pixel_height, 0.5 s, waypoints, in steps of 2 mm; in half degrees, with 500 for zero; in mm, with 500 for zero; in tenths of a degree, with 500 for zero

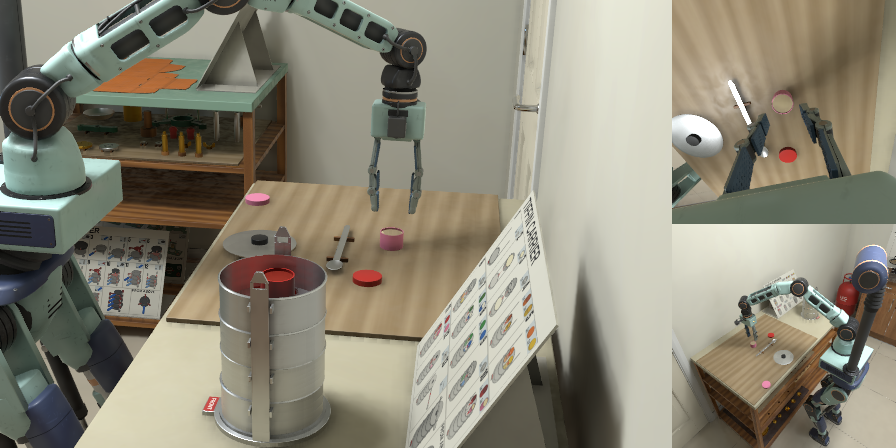R 119 598 1683, -2 100 -7, 99 1 -13, 56. Base. Camera 1552, 1 36 93, 100 -2 0

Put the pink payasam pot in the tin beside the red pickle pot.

R392225450 B500500500
